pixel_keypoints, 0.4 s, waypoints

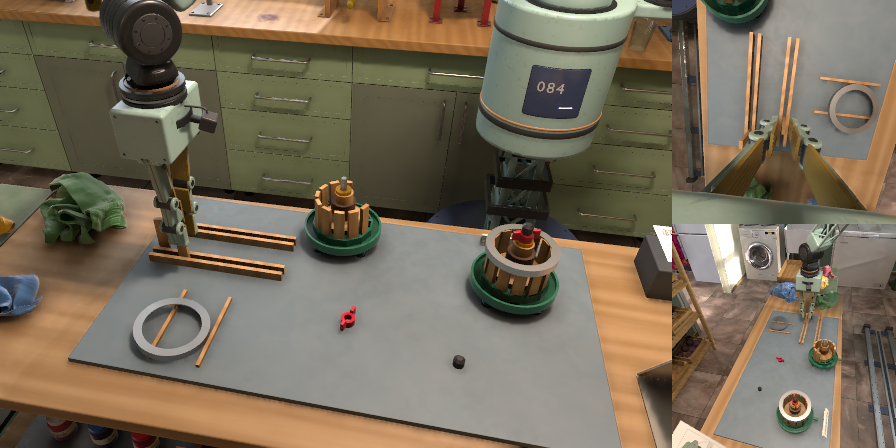R -259 5 949, -1 79 62, -22 60 -77, 22. Camera 687, 1 -78 -62

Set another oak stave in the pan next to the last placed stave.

R334413500348498491343509509
